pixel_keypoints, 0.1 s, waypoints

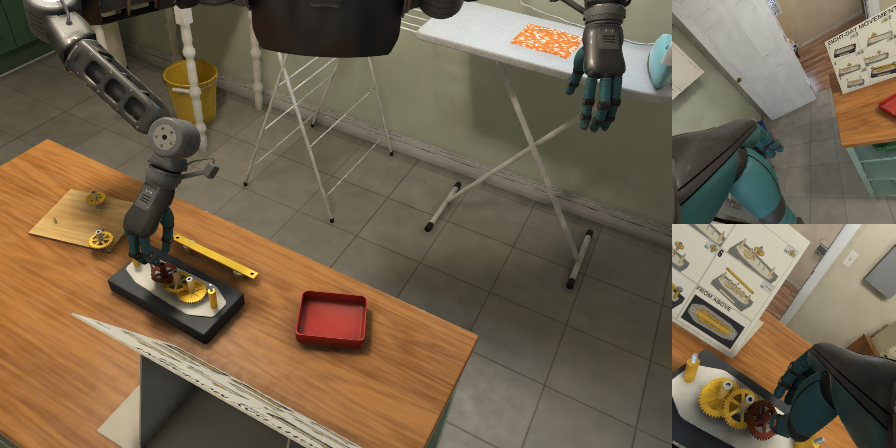R -336 54 1091, -3 73 68, -52 57 -64, 19, tips 15 30 124, 24 64 125, 6 64 125, -10 40 66. L 434 -211 1026, -3 73 68, 3 -68 73, 96, tips 15 12 123, 21 -106 124, 4 -106 125, -13 -107 122. Base. Camera 906, 3 -73 -68

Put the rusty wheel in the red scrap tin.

R314483515331544512320560516t500504499i500499500m500499500r500500499 L764228500 B500499500
